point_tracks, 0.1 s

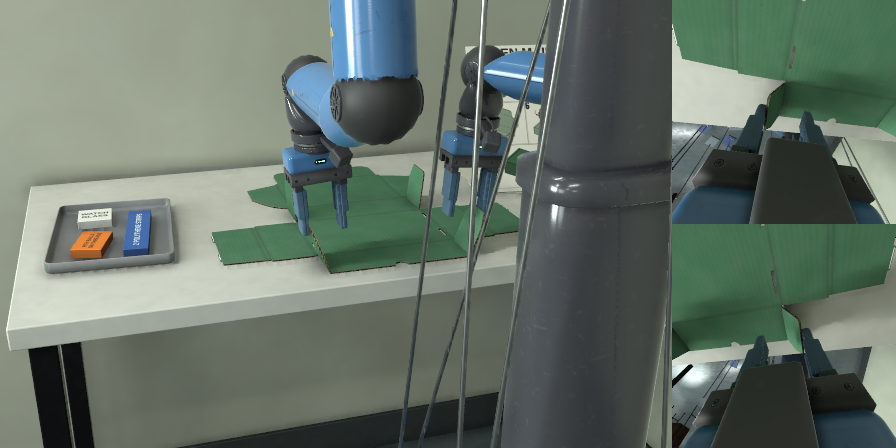R 212 -28 1342, -8 94 34, 96 -2 28, 50. L -21 -3 1281, 8 92 39, 96 -18 22, 50. Base. Camera 537, 0 -93 -36
0: (474.9, 134.1, 1.302)
1: (445.0, 206.1, 1.333)
2: (484.3, 205.5, 1.352)
10: (314.5, 147.8, 1.235)
11: (343.2, 217.2, 1.289)
12: (300.0, 225.4, 1.274)
base: (0.000, 0.000, 0.000)

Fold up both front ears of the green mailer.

0: (462.8, 135.1, 1.297)
1: (429.9, 206.3, 1.325)
2: (469.3, 207.6, 1.346)
10: (327.3, 146.3, 1.240)
11: (358.8, 213.8, 1.295)
12: (316.3, 224.0, 1.281)
